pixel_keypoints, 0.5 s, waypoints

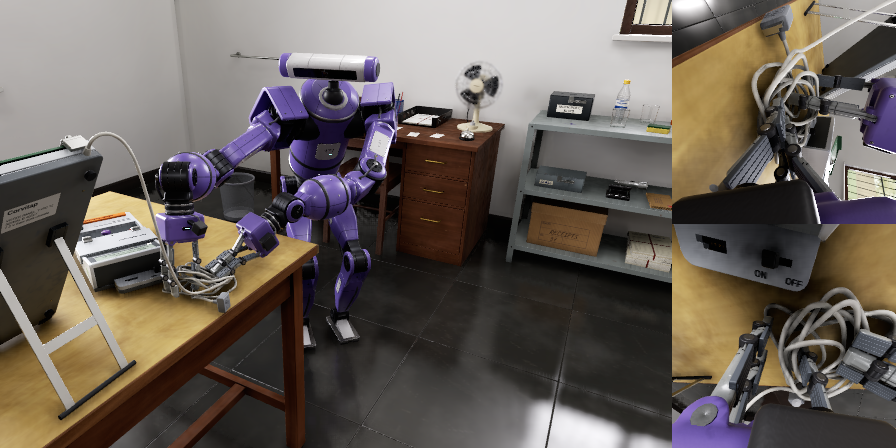R -358 138 1138, -1 98 18, 81 -10 58, 43. L -293 113 1204, -67 64 -38, -31 -71 -64, 0. Camera 1376, 1 -92 -40

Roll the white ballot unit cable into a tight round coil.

R334514491319593483348588488 L417521500380563500384571500
